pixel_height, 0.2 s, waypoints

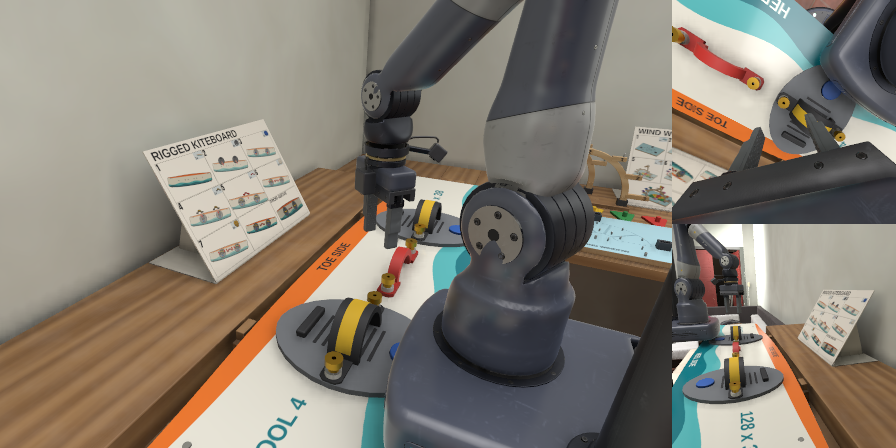R 82 296 618, 0 100 0, 42 0 -91, 60. Base. Camera 477, 1 42 91, 100 -3 0

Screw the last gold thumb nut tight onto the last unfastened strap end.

done
